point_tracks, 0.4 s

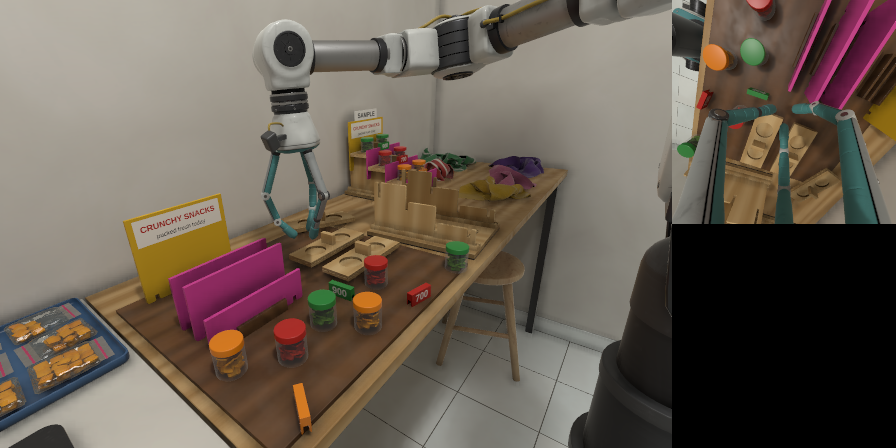R -55 11 639, 8 93 35, -67 -21 71, 28, tips 0 -20 200, 18 11 200, -18 10 200. Base. Camera 370, -6 -93 -36
0: (296.1, 162.8, 0.596)
1: (312.7, 232.0, 0.622)
2: (296.2, 226.0, 0.656)
3: (0.000, -0.020, 0.200)
4: (0.018, 0.011, 0.200)
5: (-0.018, 0.010, 0.200)
base: (0.000, 0.000, 0.000)

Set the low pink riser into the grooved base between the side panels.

0: (245.4, 192.3, 0.531)
1: (266.3, 267.8, 0.558)
2: (248.0, 259.9, 0.589)
